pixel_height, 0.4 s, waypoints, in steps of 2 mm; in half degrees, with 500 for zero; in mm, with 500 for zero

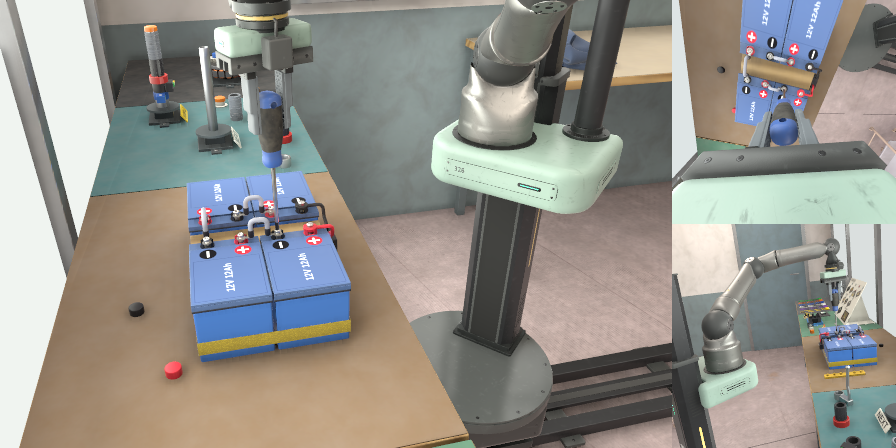R -89 265 732, 0 100 0, 85 0 53, 31. Camera 1312, 0 50 87, 100 1 0

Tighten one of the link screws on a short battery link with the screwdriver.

R270122522500607500470
